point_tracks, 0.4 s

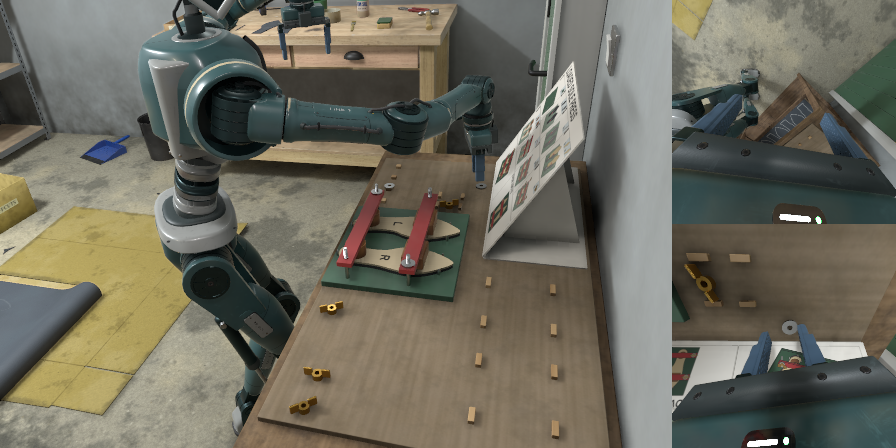R 347 -127 1422, 14 84 52, 4 -53 84, 38. L -81 -476 1615, 7 84 53, 97 -18 15, 110. Base. Camera 730, -8 -85 -53
0: (476.6, 124.9, 1.359)
1: (479.3, 176.2, 1.398)
2: (475.4, 165.3, 1.447)
10: (301.0, 5.7, 1.551)
11: (328.4, 47.7, 1.625)
12: (282.4, 54.1, 1.605)
base: (0.000, 0.000, 0.000)

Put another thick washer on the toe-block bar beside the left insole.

0: (479.7, 126.3, 1.369)
1: (482.8, 177.1, 1.407)
2: (478.6, 166.2, 1.456)
10: (301.0, 5.7, 1.551)
11: (328.4, 47.8, 1.624)
12: (282.4, 54.1, 1.605)
